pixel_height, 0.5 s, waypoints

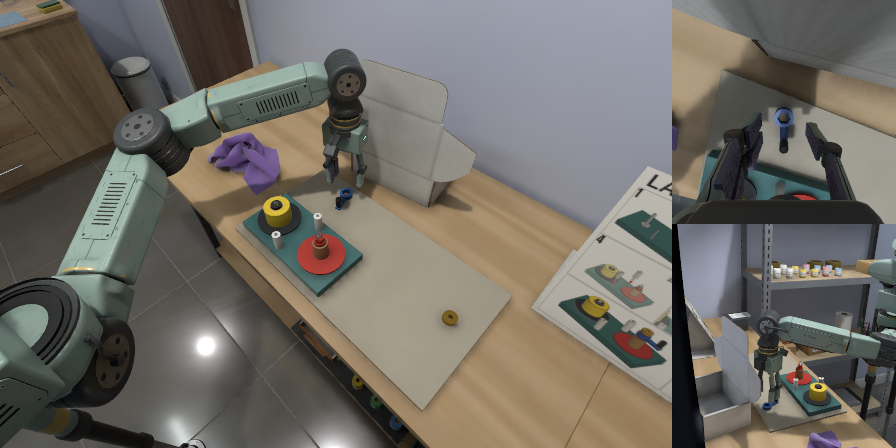R 4 555 598, 0 100 0, 91 0 -42, 56. Base. Camera 629, -3 77 63, 100 4 0

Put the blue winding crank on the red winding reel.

R345187034 B500500500
